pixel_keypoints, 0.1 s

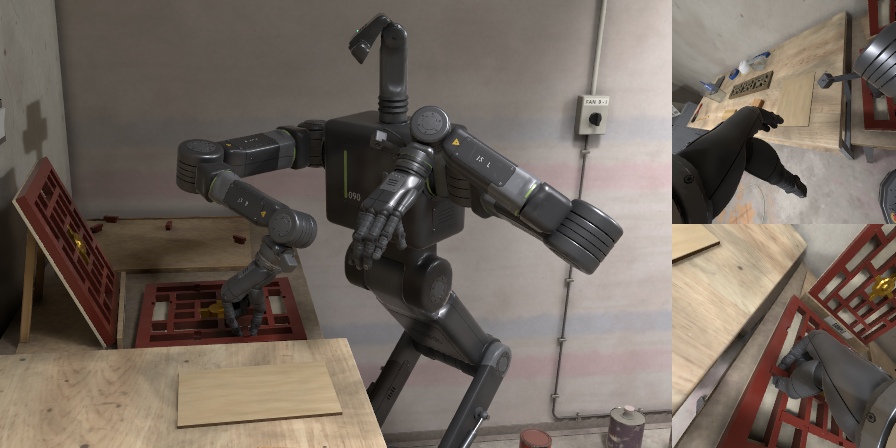R -174 204 1405, 4 94 35, -99 8 -12, 1, tips 16 34 125, 17 56 126, 6 45 63, -10 42 56, -22 42 51. L 74 46 1251, -2 95 30, 70 -20 69, 96, tips 15 12 123, 21 -106 124, 4 -106 125, -13 -107 122, -28 -104 102. Base. Camera 1497, 2 -95 -30

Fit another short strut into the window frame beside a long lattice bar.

R412572502414658500406659500t502514496i502487495m500500500r500500500l500500500 L545437500564527500519551500 B500500500
